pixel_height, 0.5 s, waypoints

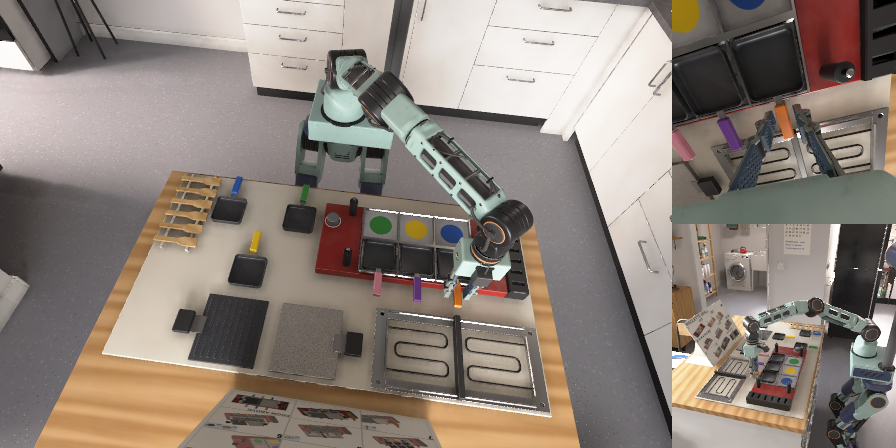R 319 829 395, 0 100 1, 99 0 -12, 34. Base. Camera 892, 3 82 57, 100 -4 0

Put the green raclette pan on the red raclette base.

R459282096500505500500 B500500500
